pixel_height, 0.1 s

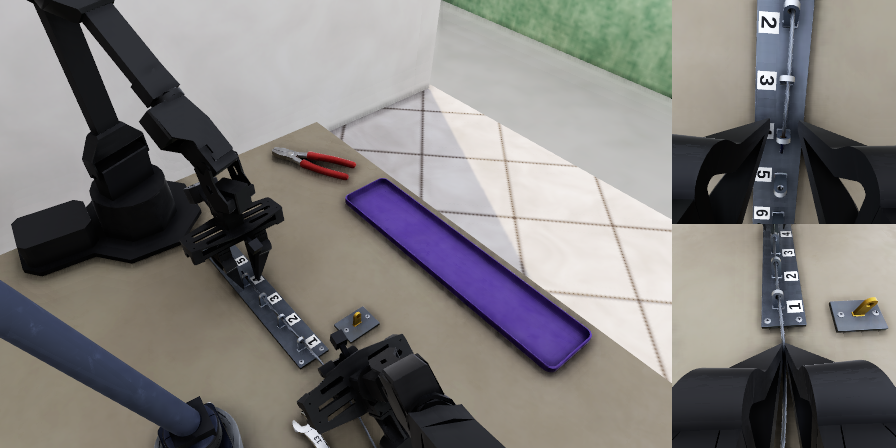R -7 649 394, -37 75 55, 80 -4 60, 1. L -137 642 557, 11 99 -13, -79 0 -62, 26. Camera 671, 0 69 72, 100 0 0

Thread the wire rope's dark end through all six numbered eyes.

R322363024498501500499 L243272029500499500500
